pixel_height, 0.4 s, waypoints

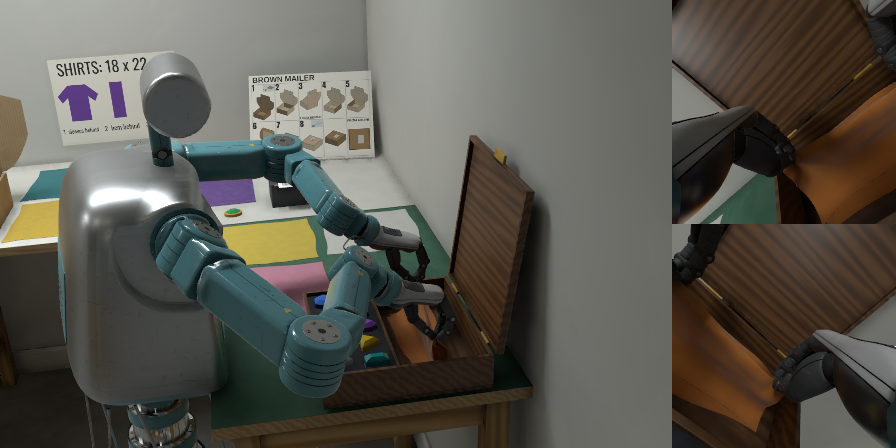R 149 805 1279, 26 96 4, 95 -27 15, 0, tips 15 42 123, 20 54 125, 4 54 124. L 127 791 1470, 26 96 4, -95 27 -15, 0, tips 16 -43 122, 21 -55 125, 5 -51 123. Base. Camera 899, -2 41 91, 100 5 0

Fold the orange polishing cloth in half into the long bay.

R442340072502500491500t503515494i500489495m500497499 L422287082501500492500t501488495i499511496m500503499 B500500500
